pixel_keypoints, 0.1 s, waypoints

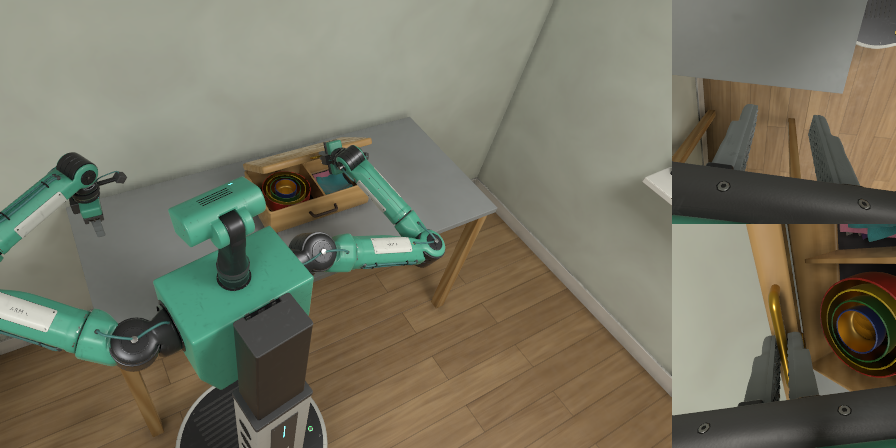R -47 -245 1804, -45 -18 87, 19 94 29, 8. L -655 5 1392, -10 65 75, 42 71 -56, 44. Base. Camera 2293, 11 -66 -75

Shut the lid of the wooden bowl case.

R504425511488412508489418507 L252456501266513501262490500 B500500500
